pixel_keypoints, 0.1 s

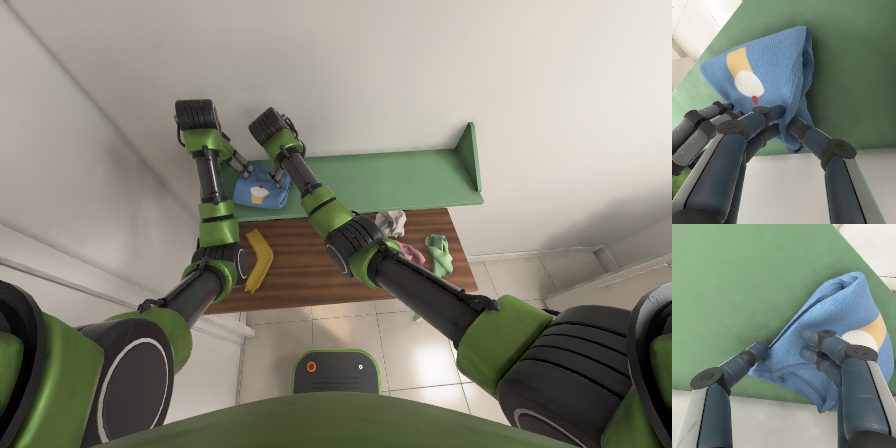R -157 -140 812, -24 52 82, -74 45 -50, 33, tips 0 -26 145, 12 25 147, -12 24 146. L -284 -159 784, 38 46 81, -80 -27 53, 0, tips 0 10 147, 12 -6 147, -12 -8 148. Base. Camera 1830, 0 -52 -85

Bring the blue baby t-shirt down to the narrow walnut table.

R455397511457434506446441513t500500500i500500500m500500500 L380383500t500473484i500521489m500522489
